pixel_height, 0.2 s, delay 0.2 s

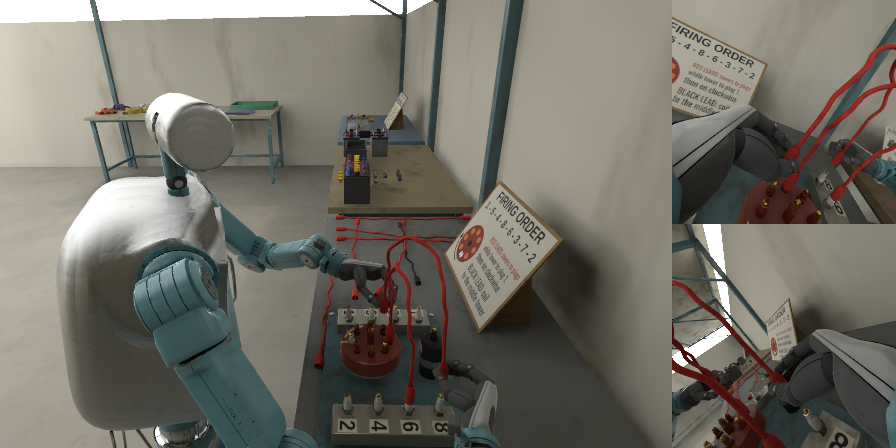R 193 556 567, -45 11 89, 88 -12 46, 12, tips 15 32 125, 21 59 125, 4 59 125. L 97 530 756, 30 36 -88, -95 8 -29, 13, tips 15 -32 124, 21 -61 125, 4 -59 125. Base. Camera 699, -1 41 91, 100 2 0

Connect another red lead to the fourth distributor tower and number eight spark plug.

R445375130501501501488t500521493i499489496m501490495 L382305156498500499487t501486496i500509497m500505498 B500500500
